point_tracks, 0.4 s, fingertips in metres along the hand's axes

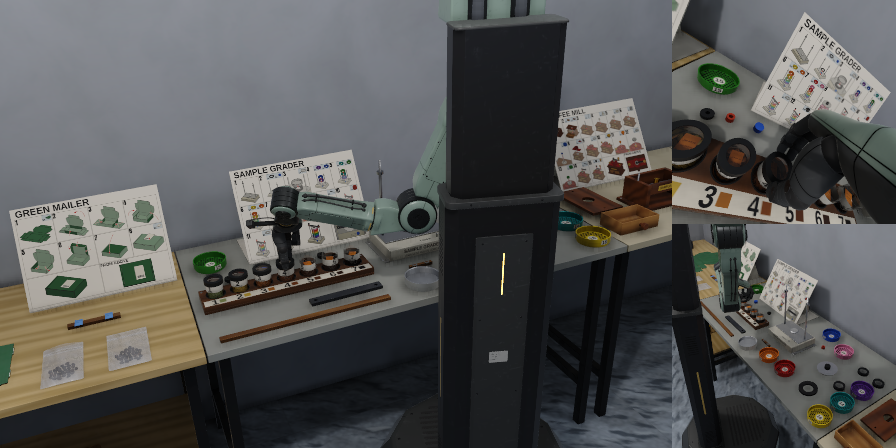R -148 101 1860, 6 90 43, -9 -42 90, 47, tips 20 22 149, 31 88 150, 8 88 150, -13 51 68. Base. Camera 957, -6 -90 -42
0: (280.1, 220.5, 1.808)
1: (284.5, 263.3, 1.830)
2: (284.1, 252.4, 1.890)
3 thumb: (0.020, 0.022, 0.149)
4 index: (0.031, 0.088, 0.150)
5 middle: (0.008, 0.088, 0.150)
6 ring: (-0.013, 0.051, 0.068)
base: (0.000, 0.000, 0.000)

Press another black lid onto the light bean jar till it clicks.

0: (280.4, 224.0, 1.813)
1: (284.6, 265.3, 1.841)
2: (284.3, 256.8, 1.888)
3 thumb: (0.021, 0.038, 0.147)
4 index: (0.030, 0.080, 0.149)
5 middle: (0.008, 0.081, 0.147)
